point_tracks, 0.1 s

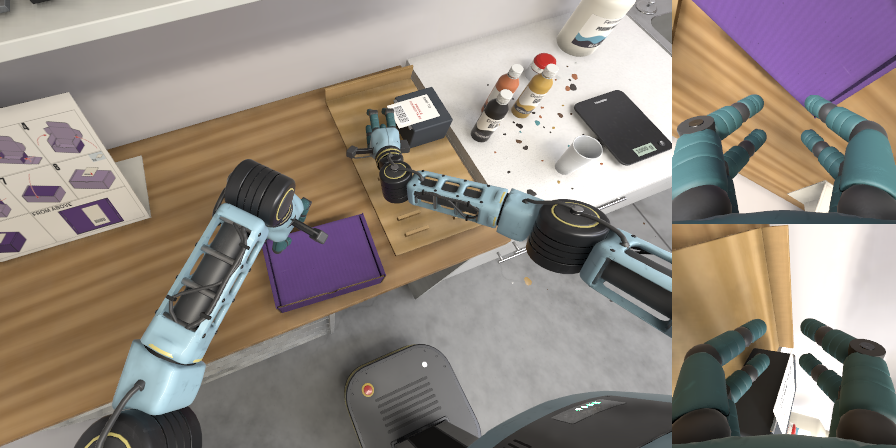R 102 -257 815, -11 -77 62, -2 -63 -78, 29, tips 18 -23 131, 19 22 131, -19 22 131, -19 -22 131. L -96 1 625, -1 18 98, -50 85 -16, 35, tips 19 25 131, 19 -25 131, -19 -25 131, -19 25 131. Base. Camera 1638, 1 -39 -92
0: (385.7, 150.6, 0.740)
1: (375.0, 128.5, 0.834)
2: (376.5, 111.5, 0.796)
3: (0.018, -0.023, 0.131)
4: (0.019, 0.022, 0.131)
5: (-0.019, 0.022, 0.131)
6: (-0.019, -0.022, 0.131)
10: (274.1, 209.6, 0.507)
11: (277.4, 235.6, 0.621)
12: (292.4, 211.4, 0.630)
13: (0.019, 0.025, 0.131)
14: (0.019, -0.025, 0.131)
15: (-0.019, -0.025, 0.131)
16: (-0.019, 0.025, 0.131)
base: (0.000, 0.000, 0.000)

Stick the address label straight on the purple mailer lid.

0: (390.2, 149.7, 0.742)
1: (379.1, 127.7, 0.837)
2: (380.8, 110.6, 0.798)
4: (0.019, 0.023, 0.131)
6: (-0.019, -0.023, 0.131)
10: (274.0, 209.8, 0.507)
11: (277.2, 235.8, 0.621)
12: (292.4, 211.4, 0.629)
13: (0.019, 0.026, 0.132)
14: (0.019, -0.026, 0.131)
